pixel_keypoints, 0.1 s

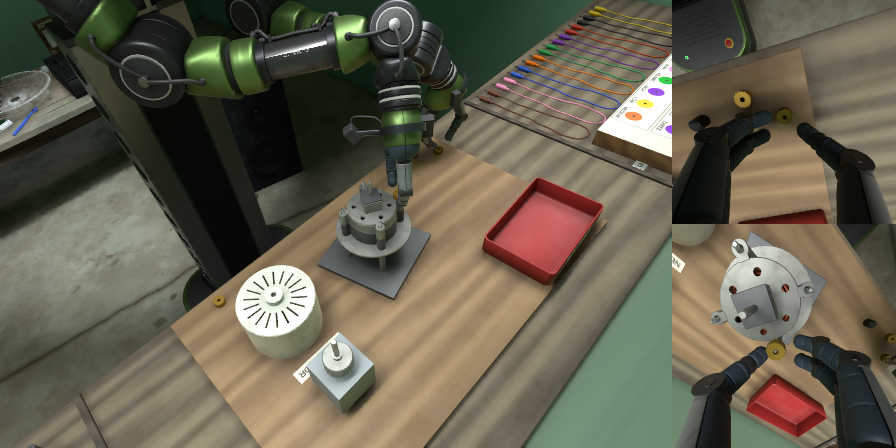R 108 -63 696, 11 65 75, -3 -75 66, 27, tips 0 -26 147, 12 19 146, -12 18 146. L 233 -193 931, 9 66 75, 92 -35 20, 28, tips 0 23 146, 12 -22 147, -12 -22 147. Base. Camera 658, -11 -65 -75

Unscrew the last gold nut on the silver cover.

R567360492568461496564434490t500506498i500500501m500500500 L609298501610366500595374502t500500500i500500500m500500500 B500500501
